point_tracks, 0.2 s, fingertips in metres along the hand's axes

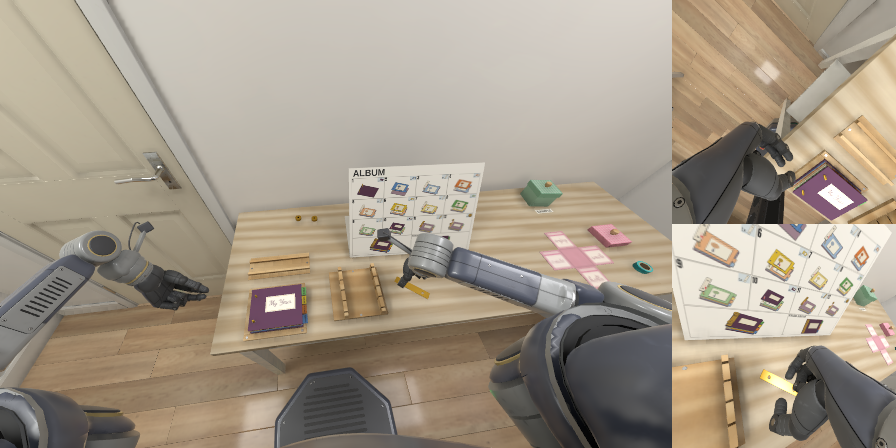R 196 150 634, -17 73 66, 59 -46 66, 17, tips 16 24 106, 17 69 107, 6 44 73, -10 40 66, -21 39 59. L -357 179 598, 87 34 34, 48 -59 -65, 12, tips 15 -33 124, 23 -61 125, 6 -60 125, -10 -40 66, -21 -39 60. Base. Camera 675, 0 -63 -77
0: (422.3, 248.2, 0.555)
1: (401.8, 280.3, 0.621)
2: (406.9, 272.2, 0.646)
3 thumb: (0.016, 0.024, 0.106)
4 index: (0.017, 0.069, 0.107)
5 middle: (0.006, 0.044, 0.073)
6 ring: (-0.010, 0.040, 0.066)
7 little: (-0.021, 0.039, 0.059)
10: (149.3, 278.4, 0.557)
11: (202.0, 287.6, 0.588)
12: (200.8, 292.4, 0.609)
13 thumb: (0.015, -0.033, 0.124)
14 index: (0.023, -0.061, 0.125)
15 middle: (0.006, -0.060, 0.125)
16 ring: (-0.010, -0.040, 0.066)
17 little: (-0.021, -0.039, 0.060)
base: (0.000, 0.000, 0.000)

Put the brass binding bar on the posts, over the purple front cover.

0: (426.6, 254.2, 0.567)
1: (409.0, 283.1, 0.642)
2: (413.7, 273.6, 0.665)
3 thumb: (0.017, 0.024, 0.106)
4 index: (0.016, 0.070, 0.107)
5 middle: (0.006, 0.044, 0.074)
10: (149.3, 278.4, 0.557)
11: (201.9, 287.5, 0.588)
12: (200.7, 292.3, 0.609)
13 thumb: (0.015, -0.034, 0.124)
17 little: (-0.021, -0.039, 0.059)
